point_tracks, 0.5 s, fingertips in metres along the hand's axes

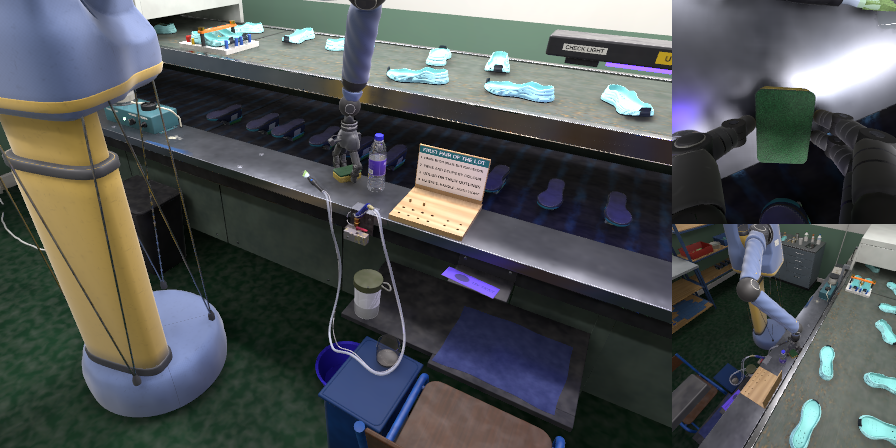R 44 -200 1739, -2 83 56, -47 -50 73, 75, tips 0 -49 176, 15 48 178, -15 48 178. Base. Camera 1562, 1 -83 -55
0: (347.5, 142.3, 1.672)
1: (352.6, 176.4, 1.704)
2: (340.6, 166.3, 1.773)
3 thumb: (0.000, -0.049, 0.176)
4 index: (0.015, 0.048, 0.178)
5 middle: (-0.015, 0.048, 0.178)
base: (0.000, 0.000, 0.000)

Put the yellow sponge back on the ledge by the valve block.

0: (347.2, 138.8, 1.665)
1: (350.4, 171.5, 1.708)
2: (342.2, 164.7, 1.755)
3 thumb: (0.000, -0.038, 0.176)
4 index: (0.015, 0.039, 0.178)
5 middle: (-0.015, 0.039, 0.178)
